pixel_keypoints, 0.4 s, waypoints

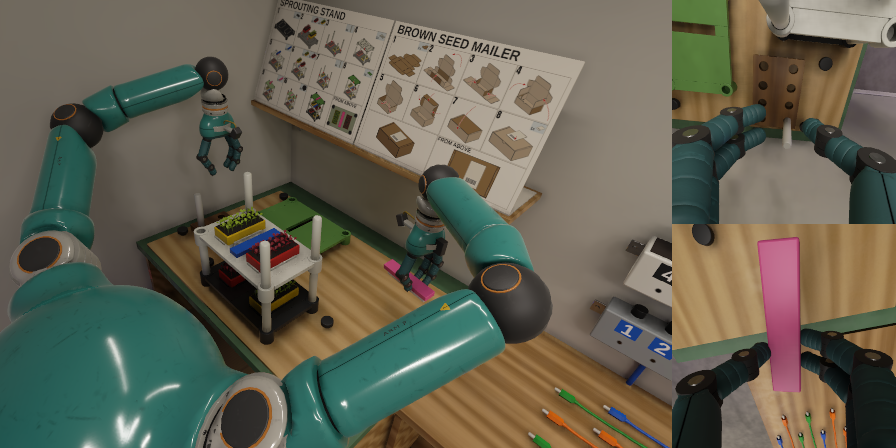R 168 122 862, -8 82 56, 80 -29 53, 23, tips 0 -20 145, 12 20 146, -12 21 147. L -297 -148 1049, -8 80 59, -66 40 -63, 32, tips 0 25 146, 12 -24 147, -12 -24 146. Base. Camera 768, 8 -82 -57

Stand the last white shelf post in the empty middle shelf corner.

R589516500572587504582580495t500515494i500488496m500488496 L355381611354444604366436597t500500500i500500500m500500500 B500500500
